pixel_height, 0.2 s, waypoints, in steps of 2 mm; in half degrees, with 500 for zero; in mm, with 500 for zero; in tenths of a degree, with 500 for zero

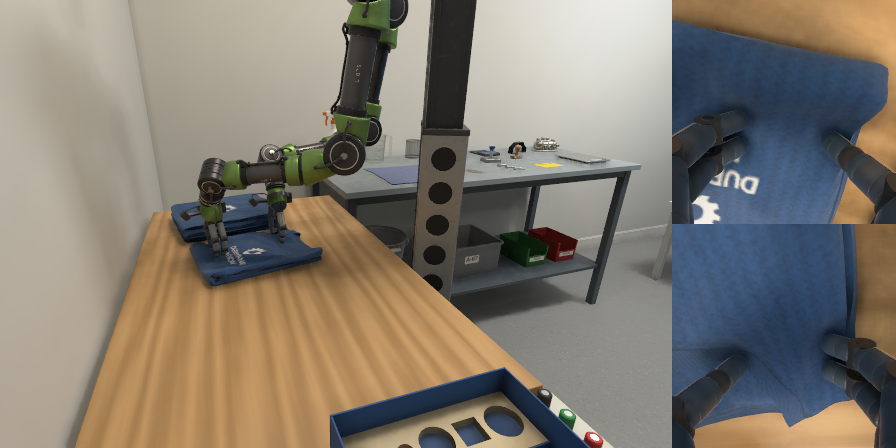R -183 460 1133, -1 100 1, -37 -2 93, 57, tips 0 -37 146, 12 37 147, -12 37 147. L -355 459 1030, 0 100 -1, -56 0 83, 56, tips 0 38 145, 12 -36 147, -12 -36 146. Base. Camera 1284, 0 35 94, 100 0 0

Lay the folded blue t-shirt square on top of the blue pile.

R279234411500500500487t500507500i500493500m500493500 L215248411500502500487t500493500i500507500m500507500 B500500500
